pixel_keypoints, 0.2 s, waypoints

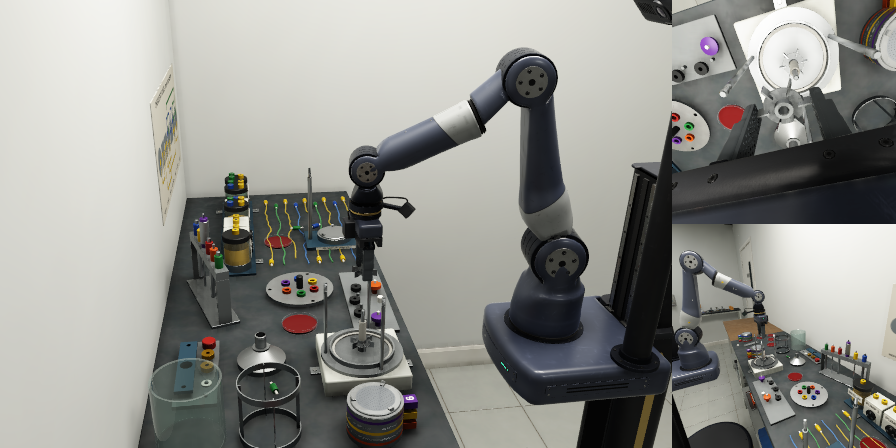R 59 92 1368, -1 92 40, 17 39 -90, 53. Base. Camera 1713, 0 -92 -39

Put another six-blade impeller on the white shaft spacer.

R527520502523587500529609503 B500500500
